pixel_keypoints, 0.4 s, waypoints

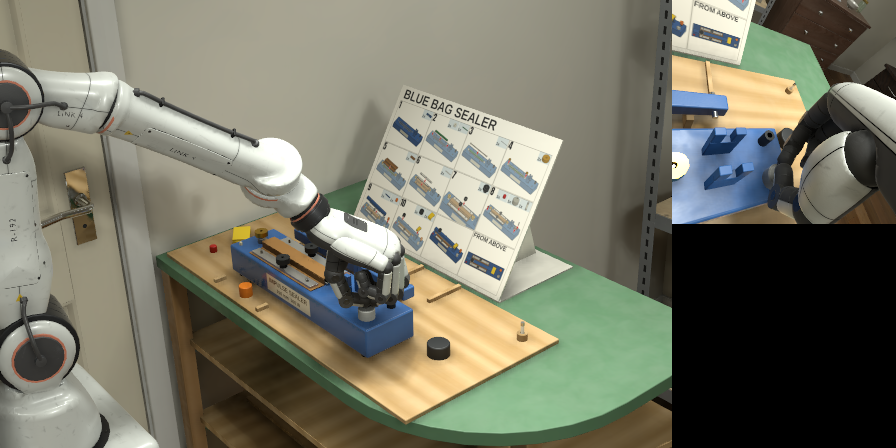R 57 135 1696, 8 89 44, 100 -7 -4, 0, tips 25 56 154, 27 74 157, 9 61 101, -14 57 90, -30 56 81. Base. Camera 960, -5 -90 -44

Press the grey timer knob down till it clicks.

R531534502528632502544631502t501511494i502490494m500501497r500501496l500501497 B500500500
